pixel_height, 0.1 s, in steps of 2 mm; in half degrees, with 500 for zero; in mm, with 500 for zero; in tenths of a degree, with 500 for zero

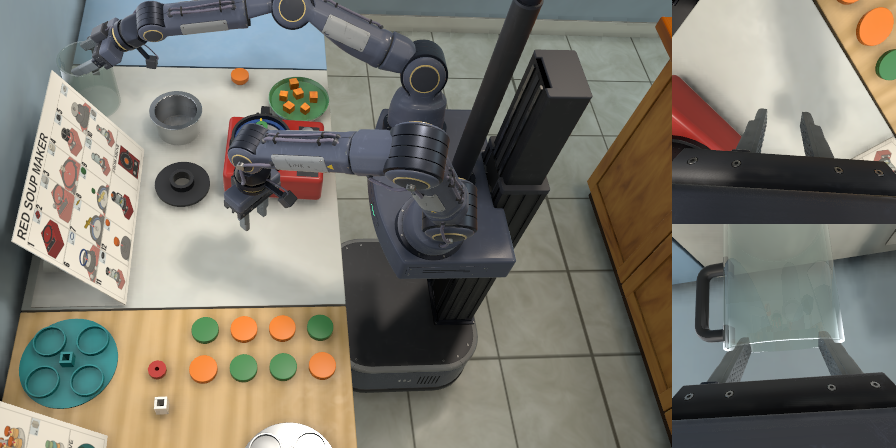R -501 1159 1192, -82 58 2, -2 0 -100, 78. L -68 1155 762, 0 100 0, -66 0 -75, 38. Base. Camera 2168, 7 83 55, 100 -9 0

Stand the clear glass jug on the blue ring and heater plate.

R081057505500500500515 L252216506500500500500 B500500500
